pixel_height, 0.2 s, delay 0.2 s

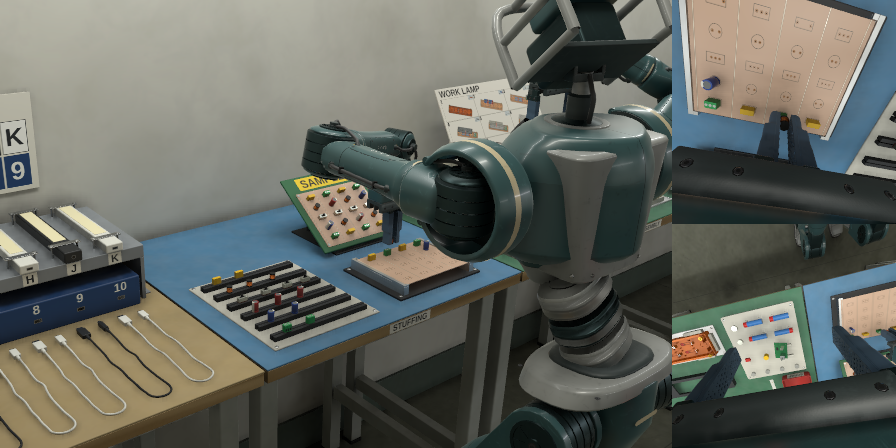R 467 422 1682, 0 100 0, -77 0 -64, 110. L 141 665 1620, 0 100 -1, -77 -1 -64, 11. Base. Camera 732, 1 37 93, 100 -3 0

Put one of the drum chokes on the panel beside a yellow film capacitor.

R548125309 L410242049501500500498 B500500500
